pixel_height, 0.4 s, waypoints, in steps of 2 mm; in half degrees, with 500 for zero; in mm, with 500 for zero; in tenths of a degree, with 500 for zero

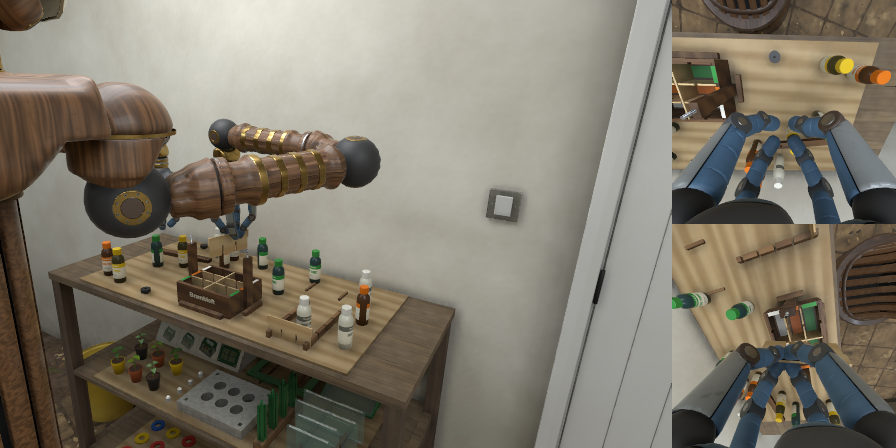R -270 422 1195, 6 100 8, -100 7 -6, 3, tips 0 -10 178, 11 -1 178, -1 12 178, -12 2 178. L -536 449 1341, -1 100 0, -94 0 -33, 25, tips 0 22 179, 22 0 179, 0 -22 179, -22 0 179. Base. Camera 1497, 1 30 95, 100 -5 0

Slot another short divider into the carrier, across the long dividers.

R233259495502472499497t499520488i475504483m504473481r528492481 L162221524500500500501t500500499i500500500m500500500r499501500 B500500500
